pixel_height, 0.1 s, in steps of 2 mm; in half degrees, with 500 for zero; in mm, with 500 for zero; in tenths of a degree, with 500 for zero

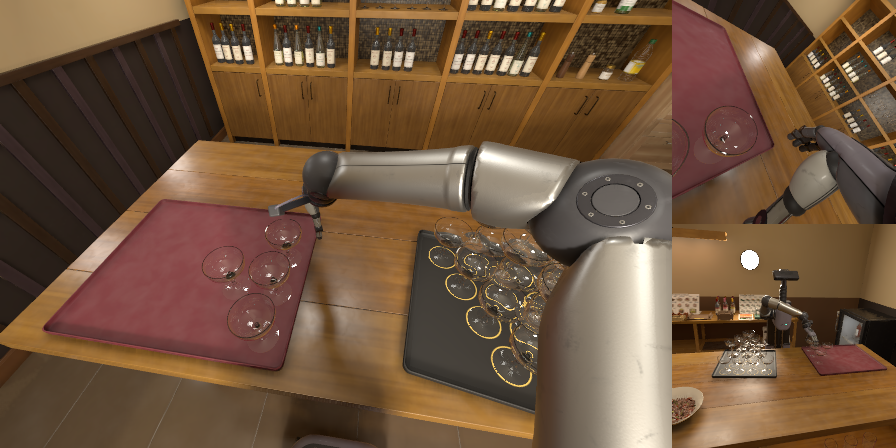R -50 405 407, 1 100 0, -25 1 97, 81, tips 12 -18 99, 18 97 99, 3 98 100, -10 98 97. Base. Camera 1500, 0 72 69, 100 0 0

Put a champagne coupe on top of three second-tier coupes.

R284221536501478501500t500500500i500501499m500500499r500500500 B500500500
